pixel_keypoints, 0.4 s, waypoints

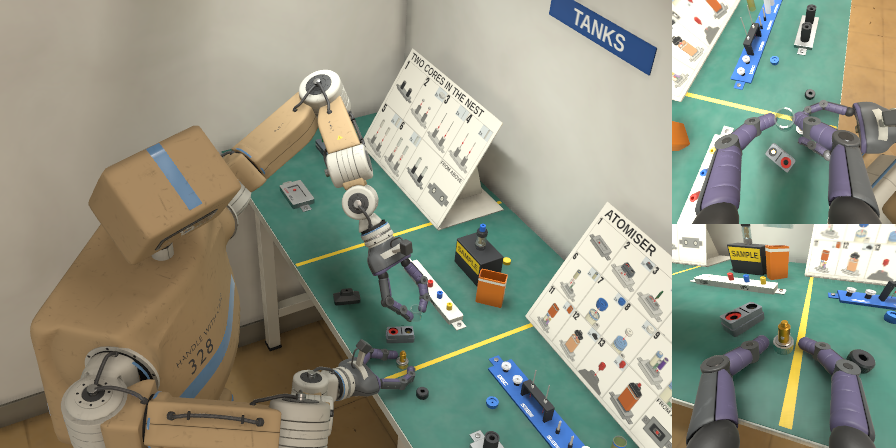R 129 279 1602, 75 -12 65, 61 49 -62, 34, tips 0 -26 146, 0 25 147. L 153 166 1556, 45 89 5, -76 41 -51, 18, tips 0 18 146, 0 -16 146. Base. Camera 1227, -1 -78 -62

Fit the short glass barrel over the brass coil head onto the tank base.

R519728500553693501573719499t500499500i500500500 L540586511561673511570665506t500487495i500517493 B500500500
